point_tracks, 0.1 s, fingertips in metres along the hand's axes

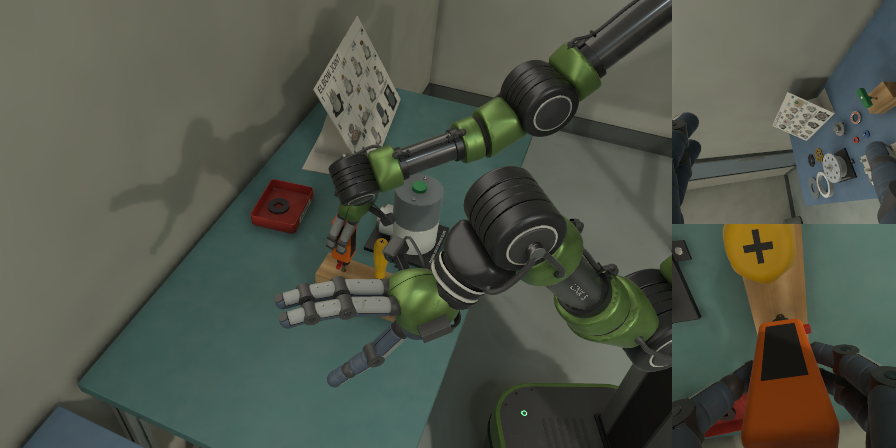R 18 28 1254, -20 65 73, -46 59 -66, 35, tips 0 -25 144, 12 27 147, -12 28 147. L -19 125 625, -92 39 5, 30 62 72, 126, tips 0 75 145, 12 -74 147, -12 -74 147. Base. Camera 1888, 0 -72 -70
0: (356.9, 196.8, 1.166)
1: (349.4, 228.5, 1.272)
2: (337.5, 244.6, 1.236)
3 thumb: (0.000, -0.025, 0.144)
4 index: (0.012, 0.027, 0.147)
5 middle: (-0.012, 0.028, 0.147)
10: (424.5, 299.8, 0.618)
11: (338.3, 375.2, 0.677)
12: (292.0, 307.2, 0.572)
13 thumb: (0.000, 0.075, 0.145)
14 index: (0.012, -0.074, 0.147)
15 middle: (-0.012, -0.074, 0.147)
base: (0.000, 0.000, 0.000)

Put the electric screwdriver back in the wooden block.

0: (356.6, 196.9, 1.166)
1: (349.1, 228.5, 1.272)
2: (337.2, 244.7, 1.235)
3 thumb: (0.000, -0.027, 0.144)
4 index: (0.012, 0.028, 0.147)
5 middle: (-0.012, 0.029, 0.147)
10: (424.5, 299.8, 0.618)
11: (338.4, 375.3, 0.677)
12: (291.9, 307.1, 0.572)
